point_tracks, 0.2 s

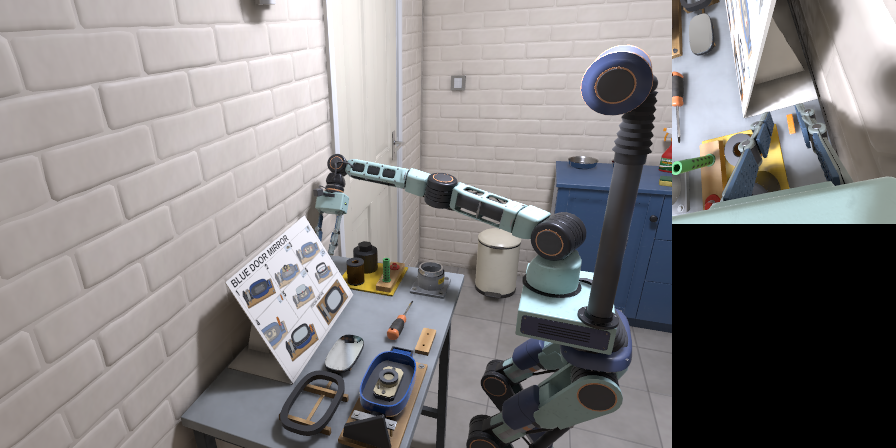R -37 77 1509, -17 98 -14, -92 -10 38, 37. Base. Camera 1601, -6 -92 -40
0: (329.8, 210.9, 1.526)
1: (331.7, 247.5, 1.498)
2: (315.8, 245.4, 1.520)
base: (0.000, 0.000, 0.000)

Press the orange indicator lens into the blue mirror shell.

0: (329.5, 223.7, 1.544)
1: (331.0, 260.1, 1.518)
2: (315.4, 257.6, 1.540)
